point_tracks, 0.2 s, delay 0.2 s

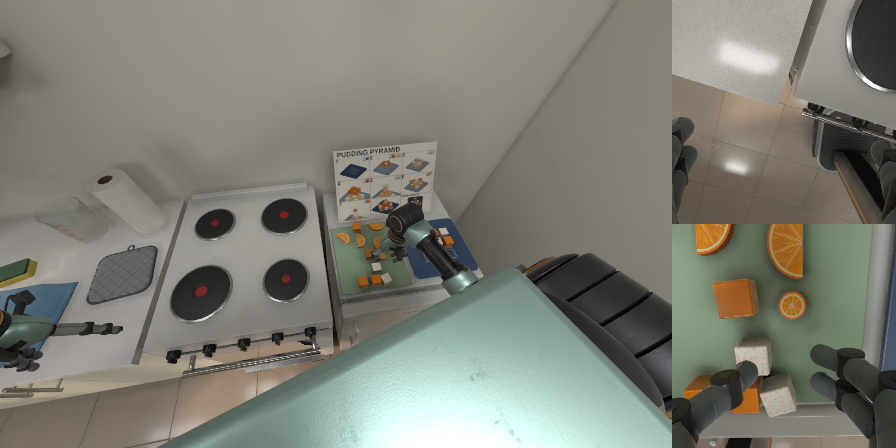R 179 120 791, -3 58 81, 99 -11 12, 39, tips 0 -28 146, 12 27 147, -12 27 147. L -567 261 485, 0 59 81, 91 -33 24, 126, tips 0 75 145, 12 -74 147, -12 -74 147. Base. Head -24 54. Camera 790, 0 -59 -81
0: (394.2, 239.4, 0.693)
1: (377.7, 258.1, 0.788)
2: (393.7, 256.0, 0.795)
3: (0.000, -0.028, 0.146)
4: (0.012, 0.027, 0.147)
5: (-0.012, 0.027, 0.147)
10: (7.9, 332.9, 0.388)
11: (112.1, 328.8, 0.503)
12: (31.3, 359.8, 0.467)
13: (0.000, 0.075, 0.145)
14: (0.012, -0.074, 0.147)
15: (-0.012, -0.074, 0.147)
base: (0.000, 0.000, 0.000)
head: (-0.419, 0.937)

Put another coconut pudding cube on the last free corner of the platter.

0: (383.3, 245.2, 0.692)
1: (369.2, 263.7, 0.786)
2: (385.1, 261.4, 0.792)
4: (0.012, 0.027, 0.146)
10: (7.4, 333.3, 0.388)
11: (111.7, 329.1, 0.503)
12: (31.0, 360.1, 0.468)
